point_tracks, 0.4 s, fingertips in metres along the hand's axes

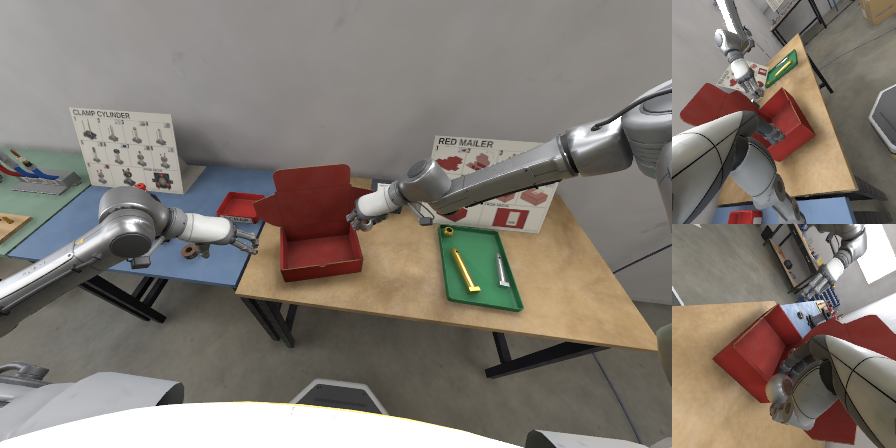R 90 -2 708, -4 35 94, -99 11 -9, 34, tips 14 25 134, 26 77 135, 7 75 135, -12 47 60. L -277 74 614, -4 50 86, -97 18 -15, 104, tips 9 10 133, 25 -111 135, 7 -113 135, -11 -43 71. Base. Head 6 50. Camera 671, 0 -64 -77
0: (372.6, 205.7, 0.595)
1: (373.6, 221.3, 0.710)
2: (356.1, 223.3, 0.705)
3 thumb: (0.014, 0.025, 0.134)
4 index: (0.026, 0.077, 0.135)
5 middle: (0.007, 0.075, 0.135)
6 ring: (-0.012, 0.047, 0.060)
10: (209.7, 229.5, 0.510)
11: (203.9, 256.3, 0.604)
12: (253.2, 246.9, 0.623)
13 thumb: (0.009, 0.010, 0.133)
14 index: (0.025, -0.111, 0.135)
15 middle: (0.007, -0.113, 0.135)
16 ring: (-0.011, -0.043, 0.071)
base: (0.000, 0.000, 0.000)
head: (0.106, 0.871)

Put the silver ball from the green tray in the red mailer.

0: (337.4, 206.6, 0.619)
1: (341.3, 221.6, 0.734)
2: (328.9, 223.0, 0.730)
3 thumb: (0.014, 0.043, 0.129)
4 index: (0.024, 0.066, 0.133)
5 middle: (0.007, 0.068, 0.132)
6 ring: (-0.011, 0.046, 0.060)
10: (209.6, 229.6, 0.510)
11: (203.9, 256.4, 0.604)
12: (253.2, 246.9, 0.623)
14 index: (0.025, -0.113, 0.135)
16 ring: (-0.011, -0.044, 0.071)
